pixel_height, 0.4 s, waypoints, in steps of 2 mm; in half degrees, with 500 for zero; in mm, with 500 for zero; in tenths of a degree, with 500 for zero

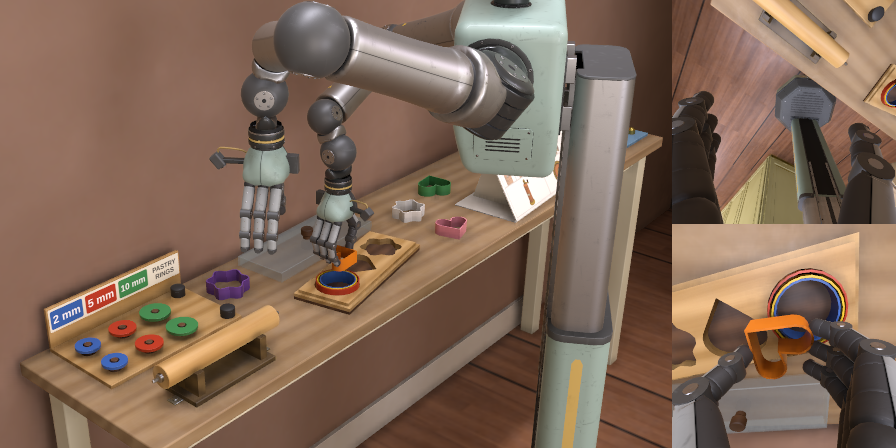R 3 974 1906, 0 100 0, -63 0 -78, 53, tips 0 -39 145, 23 32 146, 0 31 147, -23 26 146. L -115 716 1501, 0 100 0, 19 0 98, 126, tips 0 76 145, 23 -74 147, 0 -74 147, -23 -74 147. Base. Camera 1879, 0 43 90, 100 0 0

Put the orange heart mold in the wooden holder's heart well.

R344245452500553500485t500507499i500494499m500496499r500501500 L269224581 B500500500
